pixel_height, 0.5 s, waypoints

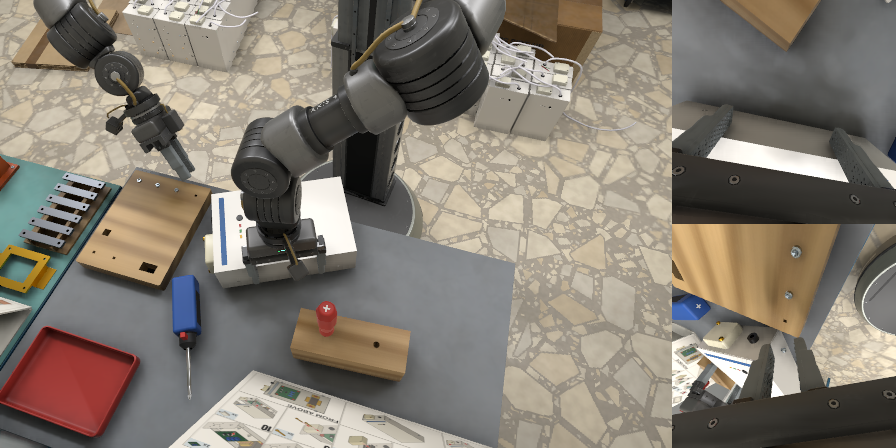R -302 711 544, 40 81 -42, -6 48 87, 24. L -85 734 332, 2 99 -10, -98 0 -18, 109. Base. Camera 794, 0 86 51, 100 0 0

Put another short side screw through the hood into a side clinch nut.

R168170084527555450500 L287270060 B500500500
